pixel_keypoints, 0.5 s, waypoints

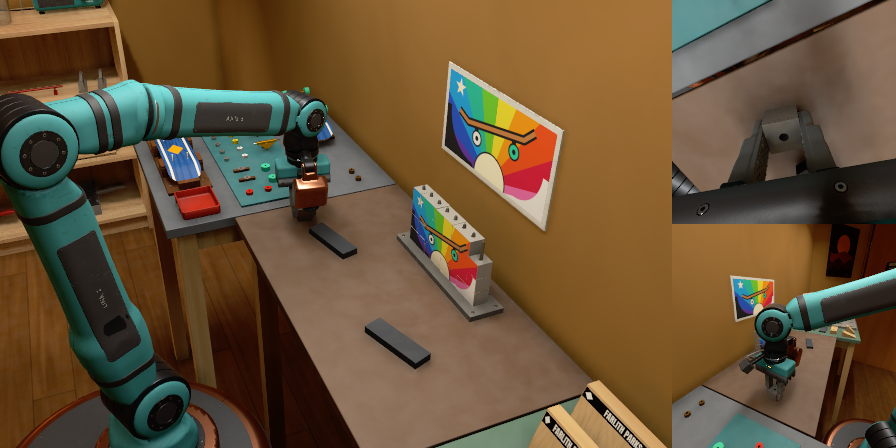R -70 -31 1512, 0 85 53, 98 -11 18, 29. Camera 801, 0 -85 -53

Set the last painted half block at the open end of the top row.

R528384393517468397536464399
